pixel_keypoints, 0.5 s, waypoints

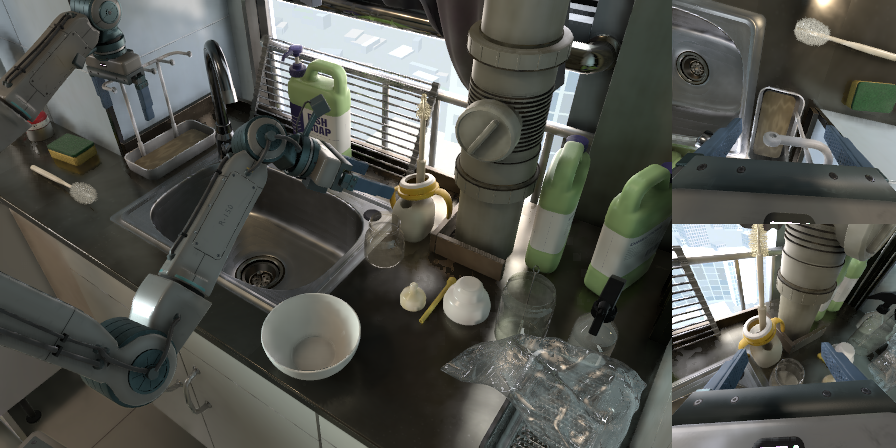R 62 -76 962, 85 23 47, 34 44 -83, 98. L -440 -245 1200, 4 75 65, -88 -29 38, 110. Camera 744, -4 -75 -66

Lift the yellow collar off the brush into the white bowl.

R478417592529415573553445575 L275245500270316500315335500
